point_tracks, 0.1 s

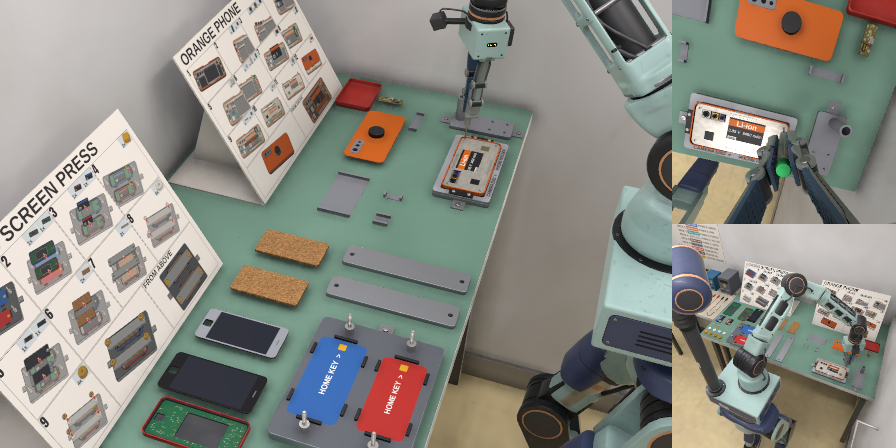R 252 -222 1565, -4 75 66, -17 -65 74, 11. Base. Camera 933, 2 -76 -64
0: (479.8, 46.7, 1.486)
1: (472.6, 108.6, 1.554)
2: (467.7, 99.5, 1.577)
base: (0.000, 0.000, 0.000)

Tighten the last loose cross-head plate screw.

0: (479.4, 47.9, 1.487)
1: (469.6, 108.0, 1.558)
2: (470.6, 102.4, 1.573)
